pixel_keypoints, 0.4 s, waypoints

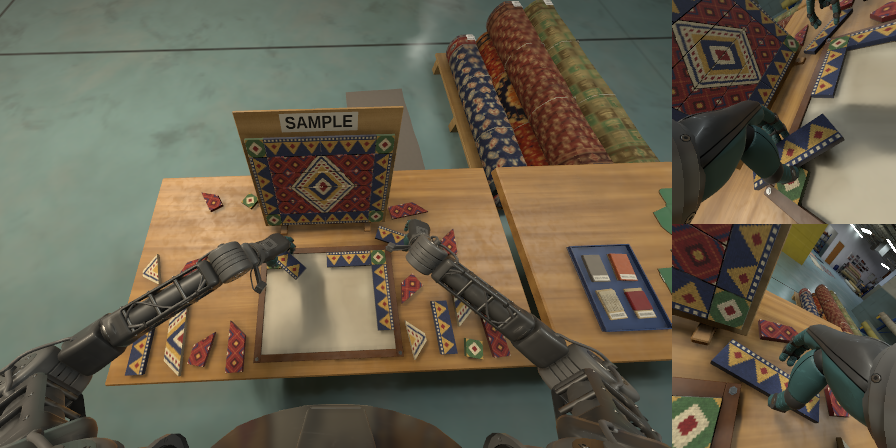R 240 50 761, 0 36 93, 34 -88 34, 55, tips 15 11 125, 24 81 125, 7 82 125, -10 40 66. L -172 105 717, -6 42 91, -63 69 -36, 45, tips 15 -17 124, 24 -76 125, 7 -76 125, -10 -42 56. Base. Head 0 69. Camera 1567, 0 -36 -93

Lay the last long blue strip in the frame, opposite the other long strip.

R581501499565536496572503501t500500500i500500500m500500500r500500499 L448531498445550510460544490t501485498i499508499m500508498r500500500 B500500500
